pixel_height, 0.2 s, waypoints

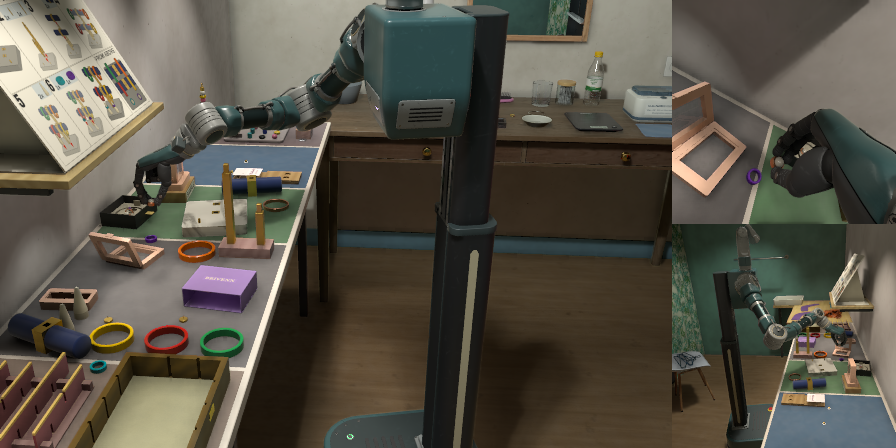R -416 598 1416, -17 98 -4, -97 -16 19, 10, tips 14 34 125, 23 59 125, 6 58 125, -10 41 60, -22 40 54. Base. Camera 707, 0 42 91, 100 0 0

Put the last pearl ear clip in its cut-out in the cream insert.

R146196095500510502490t501506499i499497499m500497499r500500500l500500500 B500500500
